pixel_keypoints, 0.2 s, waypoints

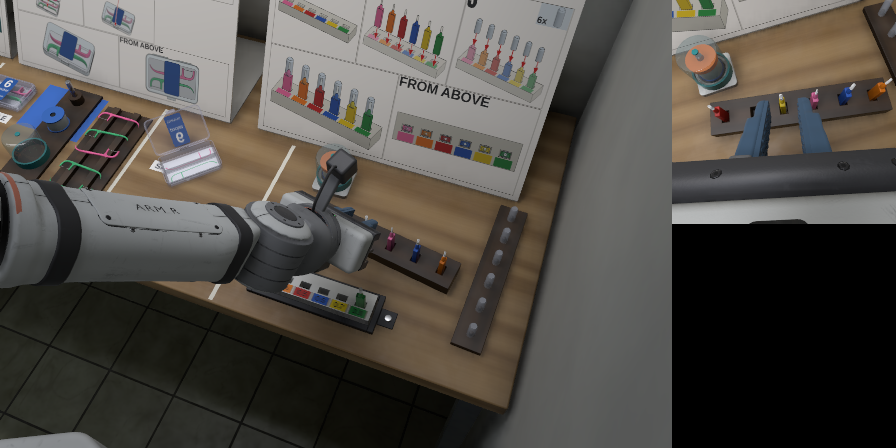R 27 -3 775, 42 -11 90, 83 46 -33, 24. Base. Camera 741, -3 -54 -84

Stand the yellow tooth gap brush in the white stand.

R484511503506481504536502506 B500500500
